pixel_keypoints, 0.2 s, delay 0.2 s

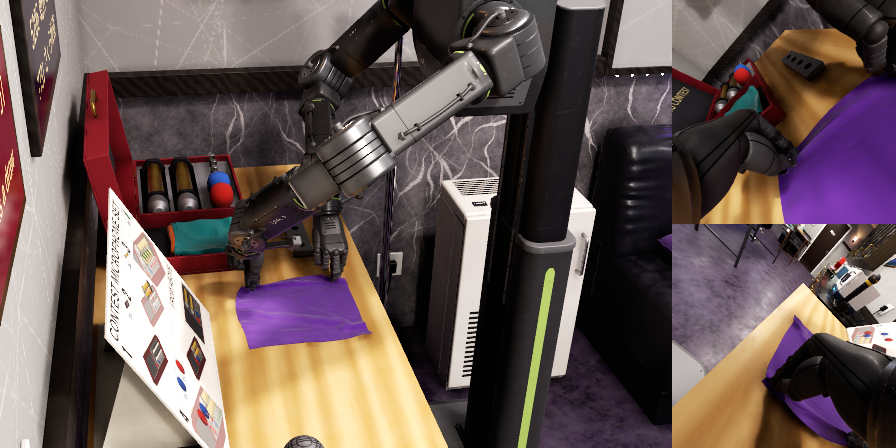R 0 98 1716, -2 89 46, 21 45 -87, 0, tips 10 33 104, 18 33 102, 5 41 106, -9 36 47, -18 35 43. L -157 109 1686, -3 88 47, 21 47 -86, 0, tips 13 -33 105, 21 -41 105, 5 -37 104, -9 -36 47, -18 -35 42. Base. Camera 911, 3 -88 -47

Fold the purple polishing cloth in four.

R501492504497571505500581503t502498501i503514503m500506500r500498507l500498506 L415504504417591502414581505t500501500i499495500m500490501r500502506l500502506 B500500500
